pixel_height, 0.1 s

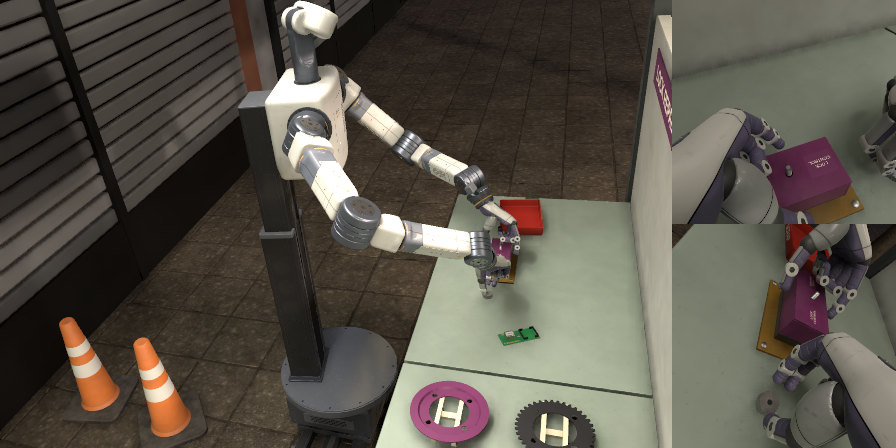R 285 1066 1354, 0 100 0, 56 0 83, 31, tips 15 24 124, 24 70 126, 6 70 125, -10 41 60, -22 41 53. L 349 1037 1484, -17 87 -47, -95 0 32, 49, tips 15 -3 124, 15 -90 126, 6 -44 74, -10 -40 66, -21 -39 60. Base. Camera 1101, -6 51 85, 99 13 0

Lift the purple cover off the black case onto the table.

R487278060500500500502t500499500i500501500m500501500r500500502l501498503 L499248064500500500501t500500501i500500500m500500499r500500500l500500500 B500500500
